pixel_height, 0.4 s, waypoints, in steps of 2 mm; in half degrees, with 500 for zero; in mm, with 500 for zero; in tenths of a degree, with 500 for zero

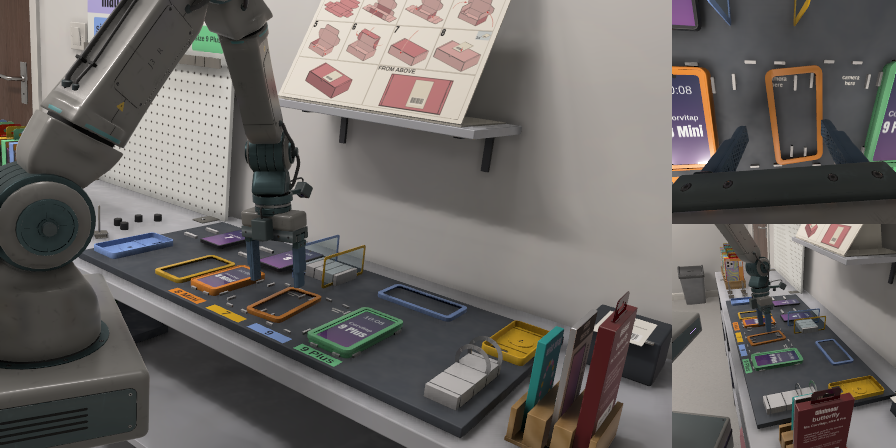R -69 396 1063, 12 99 -3, 85 -12 -51, 85. Base. Camera 1223, 2 26 96, 100 -9 0

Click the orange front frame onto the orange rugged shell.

R286282411504500514500 B500500500
